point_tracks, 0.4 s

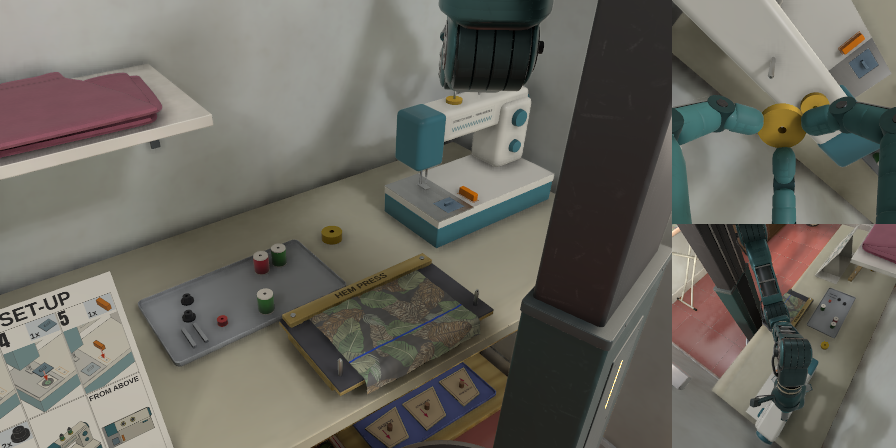R 303 -375 1318, 1 84 54, -61 43 -66, 31, tips 0 -26 136, 20 12 137, -19 11 137. Base. Camera 771, -2 -83 -55
0: (476.1, 0.9, 1.254)
1: (474.5, 53.9, 1.335)
2: (464.2, 59.4, 1.301)
3: (0.000, -0.026, 0.136)
4: (0.020, 0.012, 0.137)
5: (-0.019, 0.011, 0.137)
base: (0.000, 0.000, 0.000)

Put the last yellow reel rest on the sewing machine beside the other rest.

0: (482.0, 4.4, 1.265)
1: (479.1, 57.4, 1.342)
2: (471.5, 61.4, 1.318)
3: (0.000, -0.020, 0.133)
4: (0.012, 0.005, 0.131)
5: (-0.012, 0.006, 0.133)
